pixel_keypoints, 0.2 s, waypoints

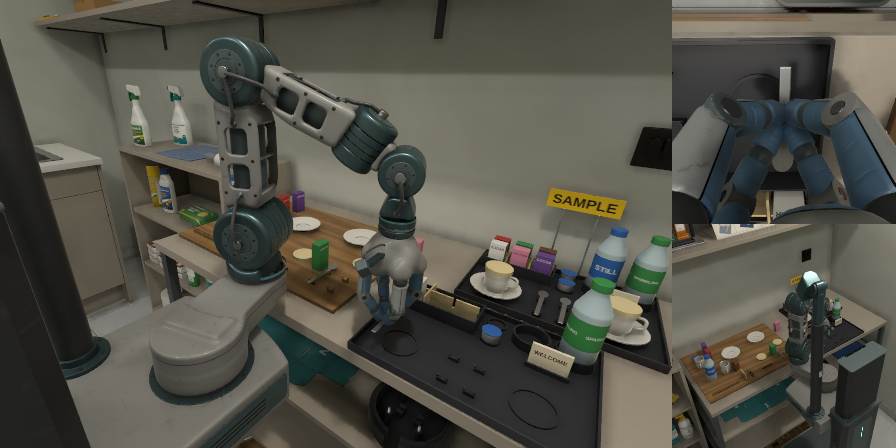R 93 159 624, -3 92 40, -13 -40 91, 3, tips 0 -11 158, 12 0 158, 0 10 160, -12 0 158. Base. Camera 1319, 3 -92 -39

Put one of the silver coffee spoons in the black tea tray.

R608579419599675428596664422t500507496i489500494m500486493r510500494 B500500500
